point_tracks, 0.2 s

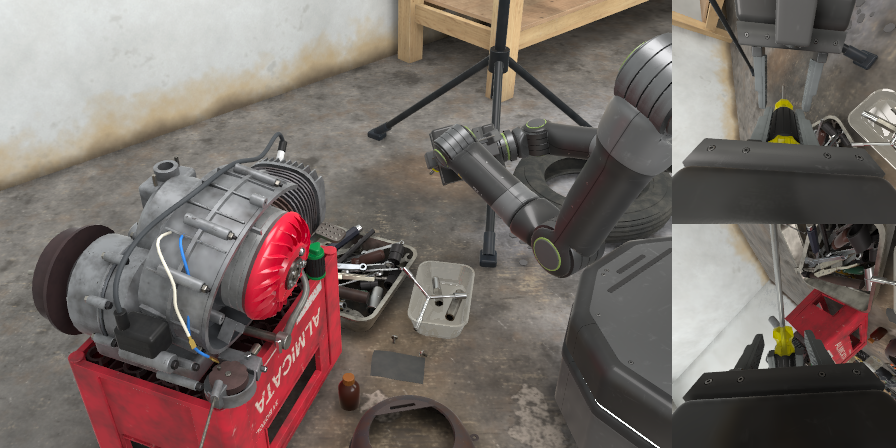R 242 -134 1584, -96 26 9, 26 96 -5, 58. L 230 -133 1550, 3 5 100, 25 97 -6, 31. Camera 1117, -4 -82 -58
0: (497.8, 147.6, 1.573)
1: (439.8, 145.4, 1.586)
2: (449.2, 179.4, 1.582)
10: (448.7, 152.8, 1.430)
11: (444.4, 172.6, 1.548)
12: (438.3, 150.0, 1.551)

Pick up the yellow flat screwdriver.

0: (511.4, 143.9, 1.570)
1: (453.1, 141.7, 1.583)
2: (462.6, 175.8, 1.578)
10: (450.9, 158.4, 1.406)
11: (440.4, 174.6, 1.524)
12: (438.7, 165.5, 1.526)
